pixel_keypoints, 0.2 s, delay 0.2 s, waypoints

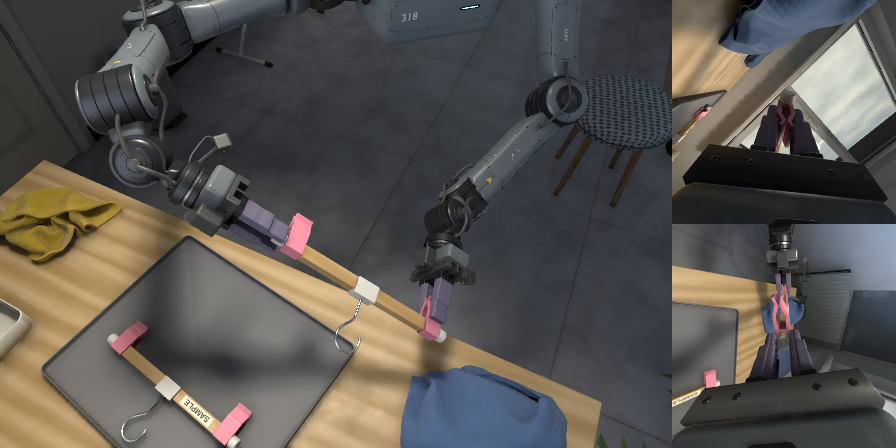R -90 18 702, 80 51 31, 56 -46 -69, 20. L 160 155 805, -26 78 -57, 56 -36 -75, 21. Camera 1630, -3 -60 -80

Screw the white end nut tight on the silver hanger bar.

R366451500433517515442517485 L603549500597634509589638490
